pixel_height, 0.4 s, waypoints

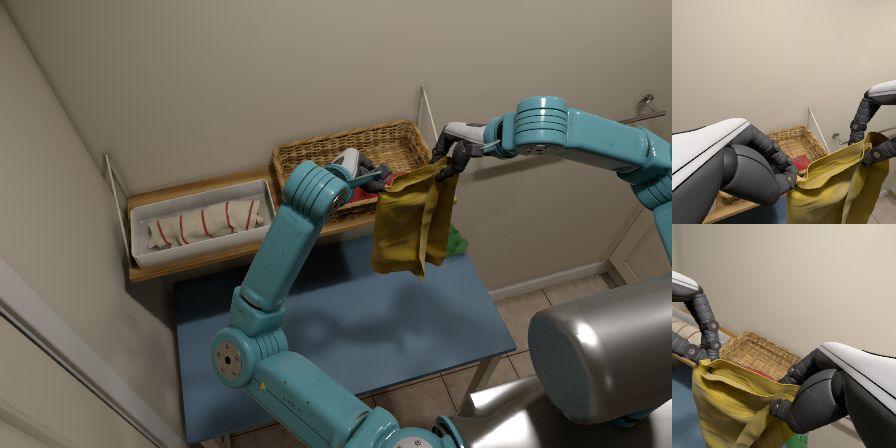R 162 659 618, -33 94 -9, -26 0 96, 0, tips 16 43 122, 23 55 126, 6 53 124. L 53 658 590, 59 79 16, 27 0 -96, 0, tips 16 -47 122, 22 -55 126, 6 -51 124. Base. Camera 1386, -3 79 61, 100 3 0

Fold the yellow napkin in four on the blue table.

R437186693500500500500t504532482i496474486m499489494 L378199694500500500500t503471483i497525487m500509495 B500500500
